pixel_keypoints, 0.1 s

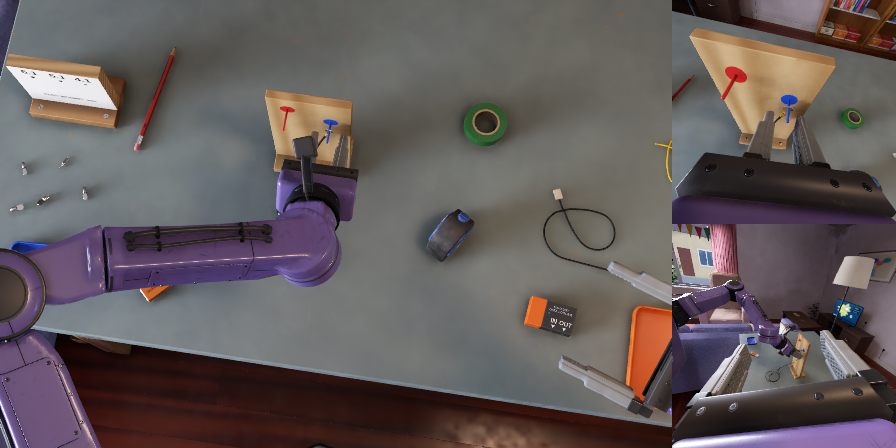R 254 93 927, -87 -45 19, 43 -89 -11, 94. L -11 -102 1258, 13 -62 77, 99 15 -4, 28. Camera 1354, 0 -24 -97

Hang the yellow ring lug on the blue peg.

R866728500 L476480497
